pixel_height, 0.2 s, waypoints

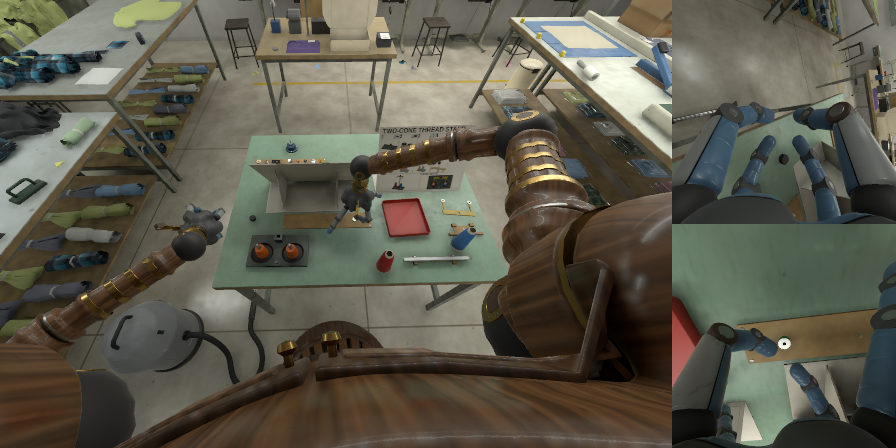R 88 824 550, 0 100 0, -64 0 77, 31, tips 0 -25 163, 146 0 157, 0 25 162, -146 0 157. L -497 732 469, -34 62 71, -49 -76 43, 44, tips 0 32 179, 32 0 178, 0 -32 179, -32 0 179. Base. Head -11 58. Camera 870, 0 85 52, 100 0 0

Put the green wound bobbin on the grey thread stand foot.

R354217022501500500501t500500500i500500500m500500501r501500500 L207218138500500500501t500501500i500500500m500500500r500500500 B500501500 E500500
